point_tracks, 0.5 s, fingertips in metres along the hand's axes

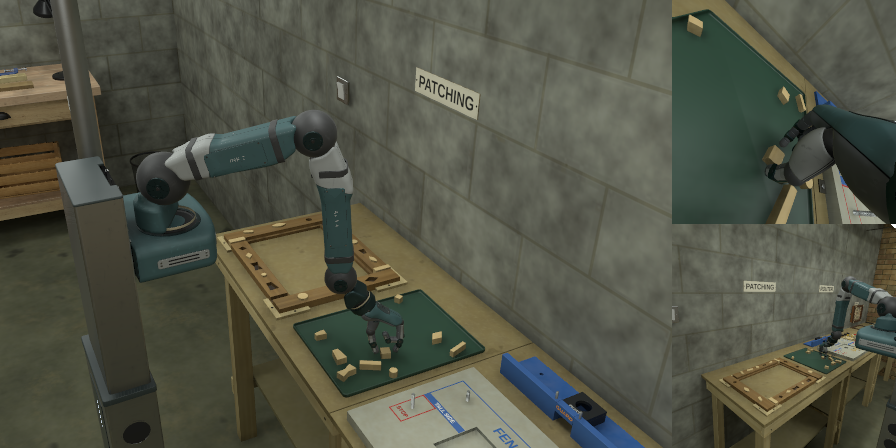R 123 306 1694, 0 93 38, 99 -4 10, 20, tips 15 23 125, 15 71 125, 6 44 74. Base. Camera 1073, 0 -89 -46
0: (386.0, 303.9, 1.649)
1: (376.9, 347.3, 1.692)
2: (392.8, 346.3, 1.696)
3 thumb: (0.015, 0.023, 0.125)
4 index: (0.015, 0.071, 0.125)
5 middle: (0.006, 0.044, 0.074)
base: (0.000, 0.000, 0.000)

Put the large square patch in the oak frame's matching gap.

0: (385.9, 304.7, 1.650)
1: (378.3, 347.9, 1.694)
2: (391.3, 347.0, 1.697)
3 thumb: (0.015, 0.029, 0.125)
4 index: (0.015, 0.067, 0.126)
base: (0.000, 0.000, 0.001)
